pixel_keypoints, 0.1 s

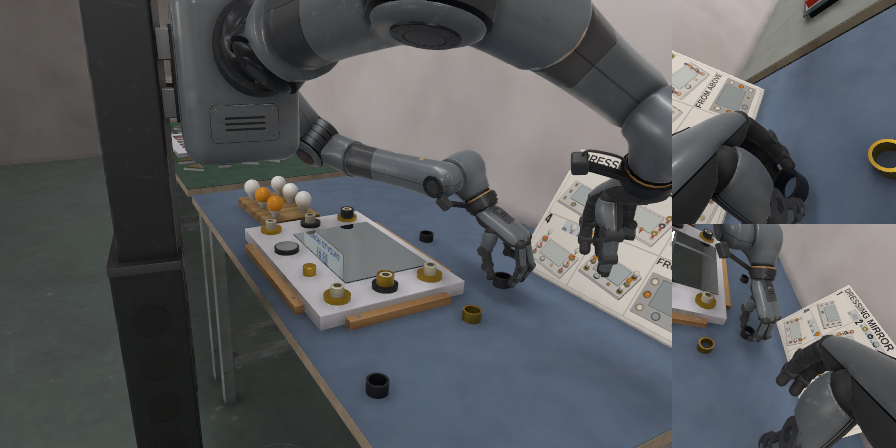R 369 43 719, -1 93 36, 23 -35 91, 51, tips 17 13 124, 27 81 125, 6 80 125, -13 40 66. L 326 101 998, 2 94 35, -81 -19 56, 26, tips 17 -23 123, 25 -67 124, 6 -65 125, -13 -41 61. Base. Camera 507, 1 -93 -36

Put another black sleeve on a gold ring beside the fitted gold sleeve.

R776420501766560497753529503t500500500i500500500m500500500r500500499 L650468508637552503653558512t502483496i499509498m500508497r500500498 B500500500
